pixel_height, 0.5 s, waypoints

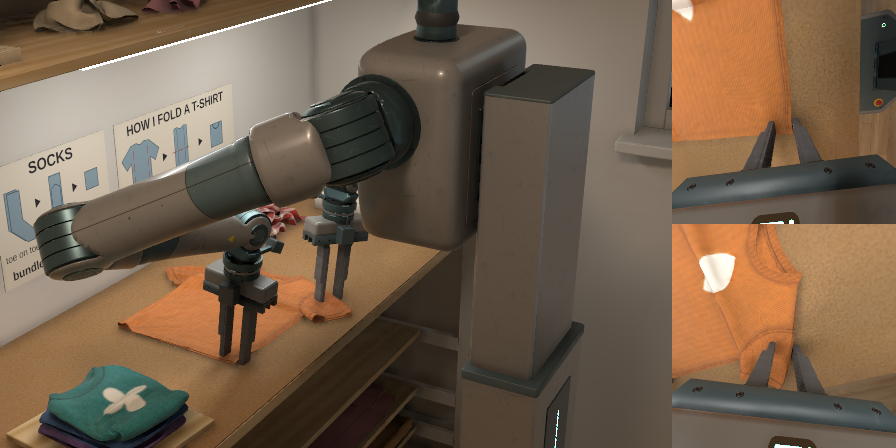R -20 876 1789, -12 99 -7, 84 14 52, 33. L -189 876 1547, -12 99 7, 86 14 -50, 32. Base. Camera 892, 0 37 93, 100 1 0

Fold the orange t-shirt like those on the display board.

R328294013500500499491 L234353013500500500492 B500500500
